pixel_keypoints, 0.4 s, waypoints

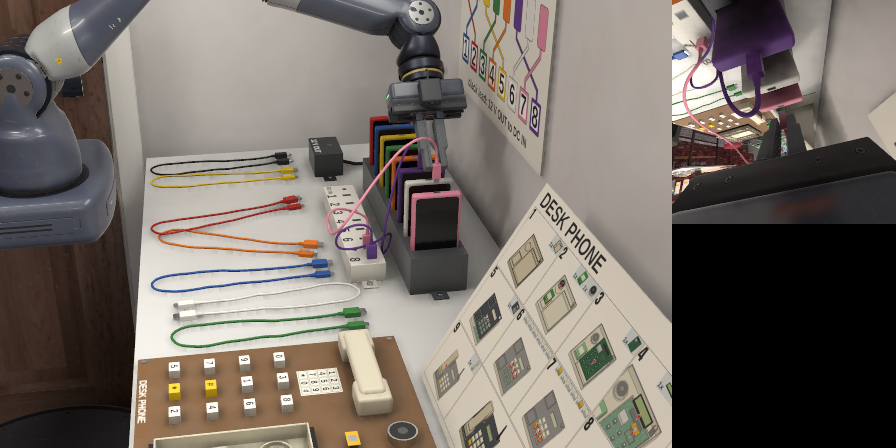R 146 -92 1403, 12 96 -25, 99 -9 13, 11. Base. Camera 1535, -1 -90 -44

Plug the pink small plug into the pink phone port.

R588300497592414497605412496 B500500500
